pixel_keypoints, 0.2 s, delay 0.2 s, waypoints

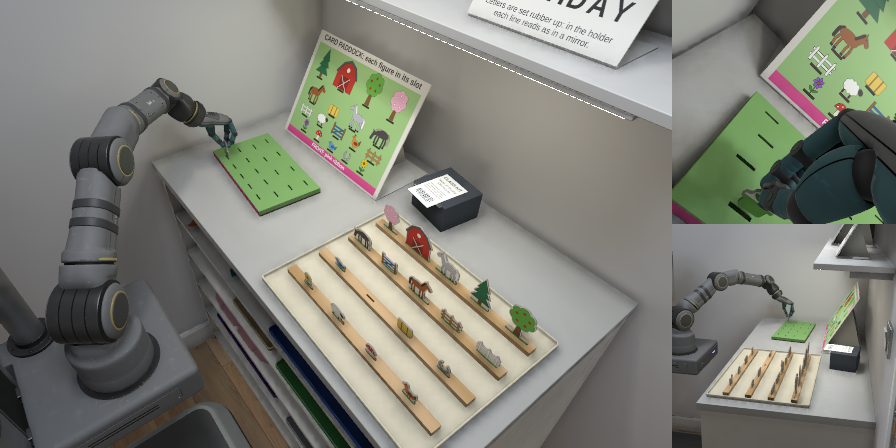R -298 -217 1277, 8 68 72, 88 -39 27, 0, tips 12 33 104, 17 43 106, 4 46 105. Base. Camera 769, -1 -73 -68

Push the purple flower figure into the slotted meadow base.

R378327505386386506393382506t502513495i500491496m499496498 B501501500
